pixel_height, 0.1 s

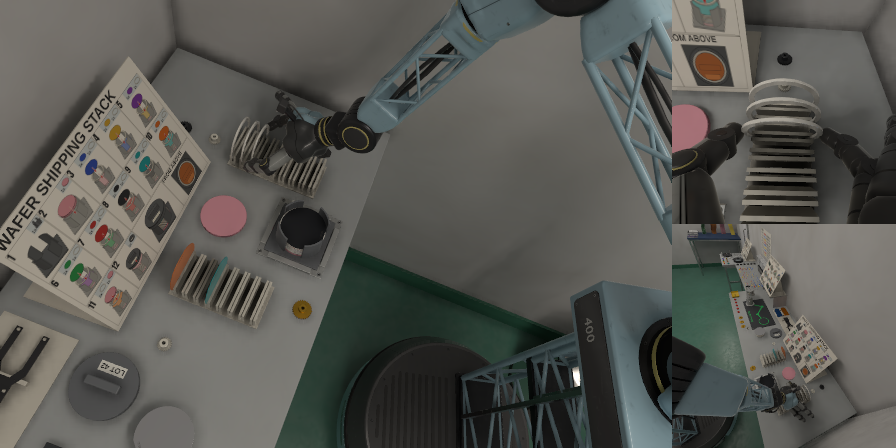R 13 944 653, -66 71 24, 34 -1 94, 96, tips 0 -63 176, 30 122 159, 0 56 178, -30 121 159. Camera 1008, 17 88 44, 98 -19 0

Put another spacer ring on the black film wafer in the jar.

R263138085500500500485t500503500i500494505m500495500r500495504
